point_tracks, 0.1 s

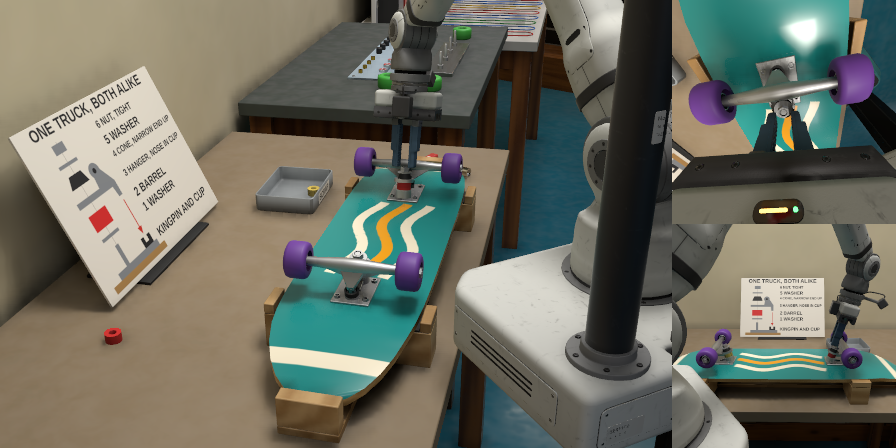R 122 -113 1464, -5 98 19, 93 12 -35, 18. Base. Camera 1489, -3 -90 -43
0: (408.1, 90.8, 1.441)
1: (393.3, 158.2, 1.471)
2: (413.8, 160.1, 1.457)
base: (0.000, 0.000, 0.000)

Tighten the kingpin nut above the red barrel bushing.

0: (409.8, 90.7, 1.441)
1: (394.6, 158.6, 1.462)
2: (415.9, 159.5, 1.465)
